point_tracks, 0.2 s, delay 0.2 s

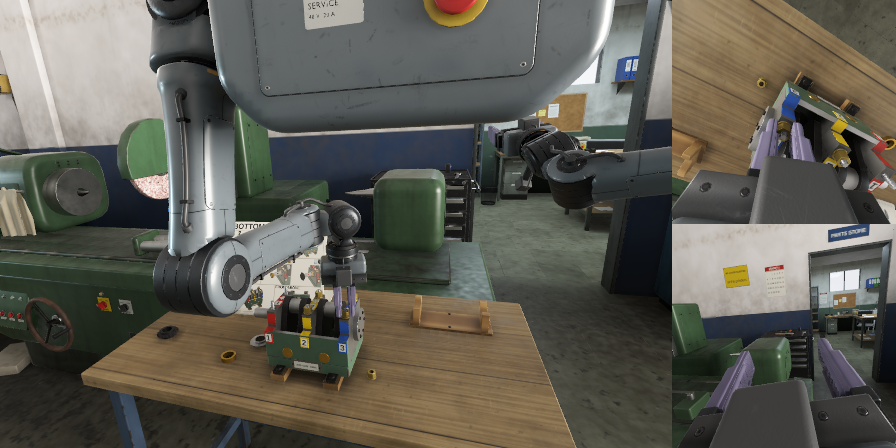R 414 -222 825, 10 -46 88, 98 -11 -17, 80. L 20 190 782, 5 96 27, -100 5 -1, 17. Base. Camera 1370, -5 -96 -28
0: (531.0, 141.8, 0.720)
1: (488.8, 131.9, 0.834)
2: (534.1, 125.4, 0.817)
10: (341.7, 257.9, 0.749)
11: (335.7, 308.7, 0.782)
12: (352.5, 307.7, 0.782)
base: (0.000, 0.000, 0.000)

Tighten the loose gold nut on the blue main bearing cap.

0: (531.0, 141.7, 0.720)
1: (488.8, 131.9, 0.834)
2: (534.1, 125.4, 0.817)
10: (341.7, 257.9, 0.749)
11: (333.5, 308.7, 0.782)
12: (354.8, 307.6, 0.782)
